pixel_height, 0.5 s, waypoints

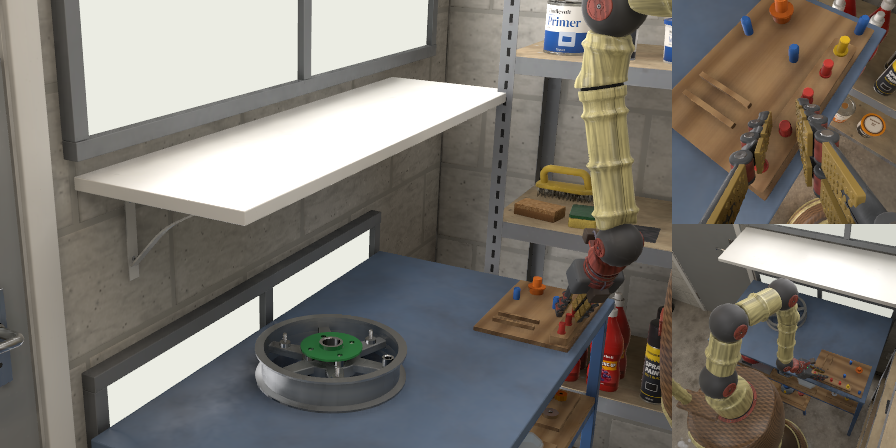R 490 756 1707, -8 75 66, 99 0 11, 26. Base. Camera 819, 1 32 95, 100 -2 0

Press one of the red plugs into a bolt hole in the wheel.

R569311057500501500481 B500500500
